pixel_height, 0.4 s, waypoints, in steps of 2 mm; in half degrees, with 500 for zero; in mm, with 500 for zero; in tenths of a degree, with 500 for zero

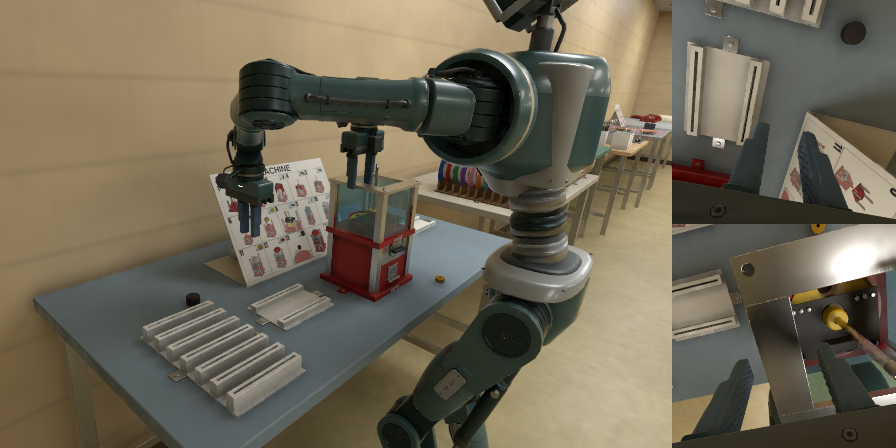R 74 248 1030, 1 100 2, 64 -2 77, 56. L -175 354 937, 1 100 1, -78 0 63, 26. Base. Camera 1255, 2 33 94, 100 -6 0

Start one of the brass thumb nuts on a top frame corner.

R392173517499458499490 L249229451
